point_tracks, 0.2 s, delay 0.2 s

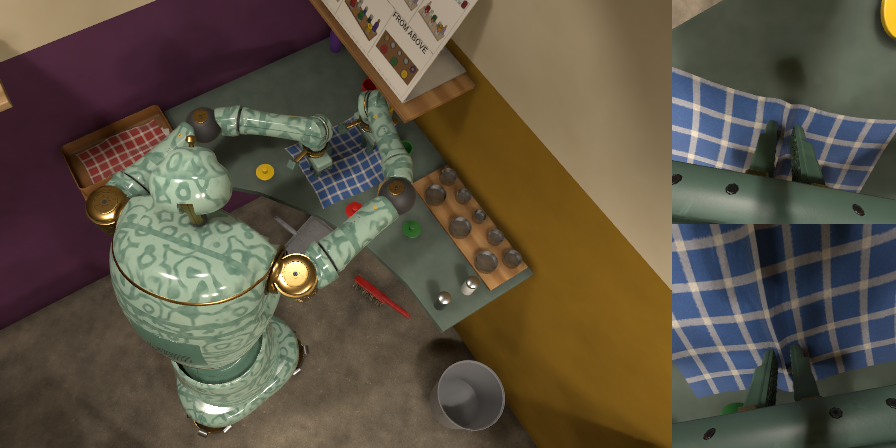R 95 -236 1682, -3 40 92, -51 -79 33, 16. L -61 -159 1643, -3 40 91, -52 -79 33, 15. Base. Camera 1451, 3 -41 -91
0: (369.8, 122.6, 1.572)
1: (369.4, 149.5, 1.676)
2: (363.2, 140.6, 1.688)
10: (314.2, 147.8, 1.533)
11: (311.5, 164.7, 1.648)
12: (317.5, 173.8, 1.637)
base: (0.000, 0.000, 0.000)

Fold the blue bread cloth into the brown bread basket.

0: (369.8, 122.9, 1.576)
1: (368.9, 149.1, 1.681)
2: (363.5, 141.5, 1.691)
10: (314.3, 148.0, 1.537)
11: (311.9, 165.4, 1.652)
12: (317.2, 173.4, 1.641)
base: (0.000, 0.000, -0.001)
